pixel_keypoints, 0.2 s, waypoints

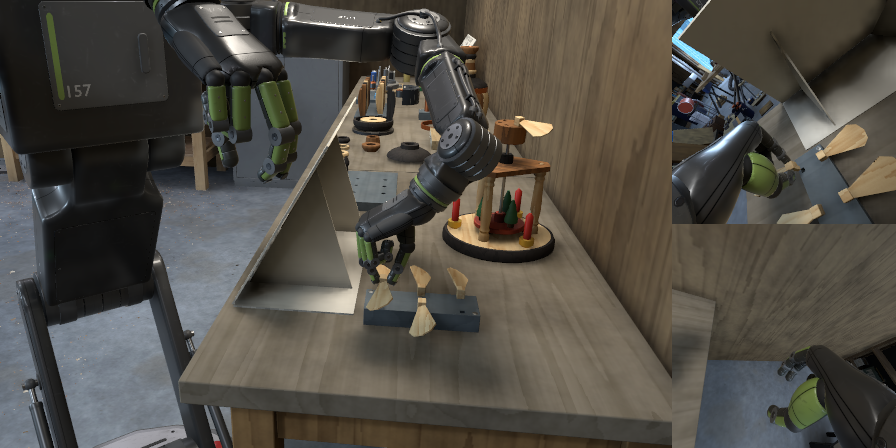R -79 -60 550, 0 93 36, 75 24 -62, 45, tips 15 17 124, 24 77 126, 6 77 125, -10 40 66, -22 40 59. L 68 75 865, -1 93 36, 99 5 -11, 1, tips 15 -34 124, 16 -57 126, 7 -44 67, -10 -41 59, -22 -40 54. Base. Camera 464, 1 -93 -36

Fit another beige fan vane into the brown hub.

R408198500391392502440412497t500500500i500500500m500499500r500500500l500500500 L550449496552568497540566496t501493498i501507498m500500500r500501501l500500500 B500500500
